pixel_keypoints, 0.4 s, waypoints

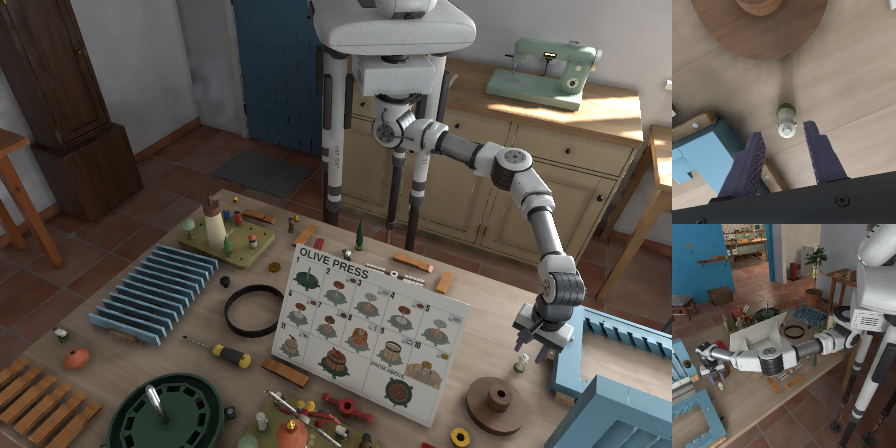R 461 305 1038, -3 76 64, -77 -42 47, 39. Base. Camera 972, 2 -77 -64

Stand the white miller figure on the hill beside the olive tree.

R699660536694715533675695533 B500500500
